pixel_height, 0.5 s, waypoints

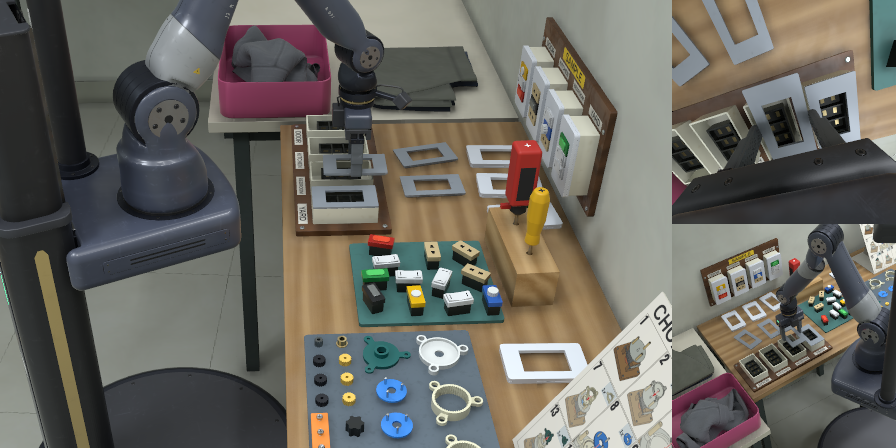R 51 861 1429, 0 100 -1, 4 -1 -100, 69. Base. Camera 943, 1 58 82, 100 -2 0

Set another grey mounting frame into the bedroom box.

R340157075501498501490 B500500500
